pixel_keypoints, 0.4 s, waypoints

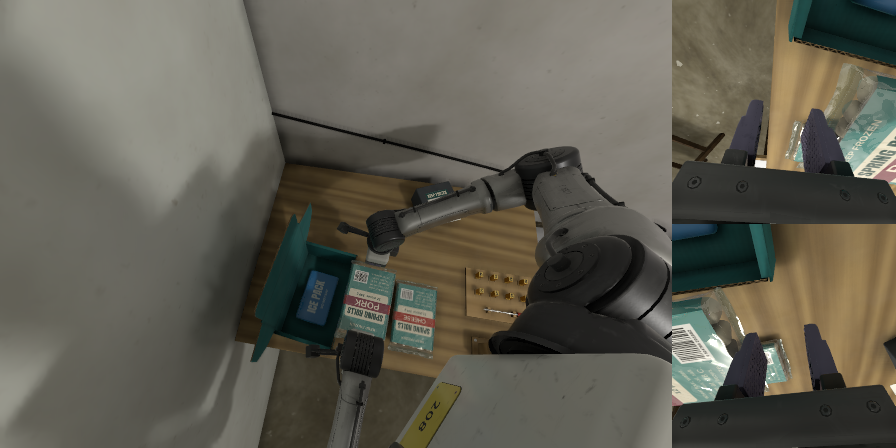R 110 84 820, 0 40 92, 23 -89 39, 38. L 48 317 718, -1 42 91, 24 -88 41, 39. Base. Head -49 66. Camera 917, 0 -41 -91

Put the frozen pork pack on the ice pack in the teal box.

R507510511503550507508518511 L475672513482655513475697511 B500500500
